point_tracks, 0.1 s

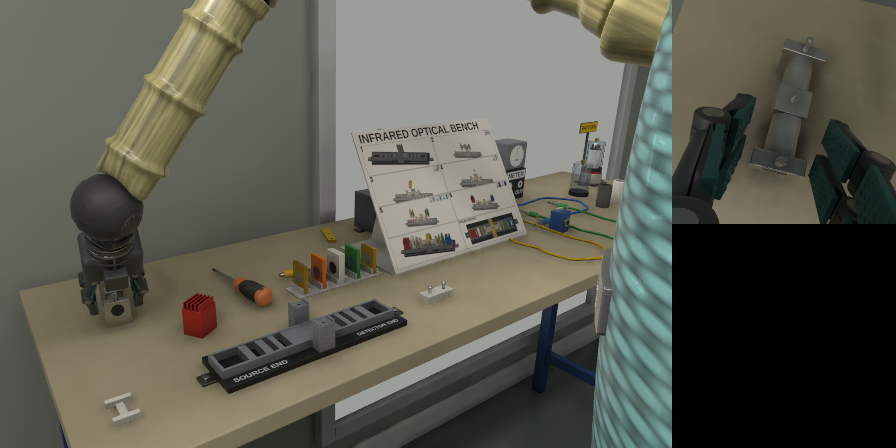R -359 111 863, -28 57 77, 89 -15 43, 54. Camera 433, 0 -95 -32
0: (110.3, 252.0, 0.771)
1: (88.5, 296.1, 0.847)
2: (137.5, 286.8, 0.879)

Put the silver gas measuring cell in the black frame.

0: (111.1, 253.2, 0.772)
1: (89.0, 297.2, 0.848)
2: (138.0, 287.9, 0.880)
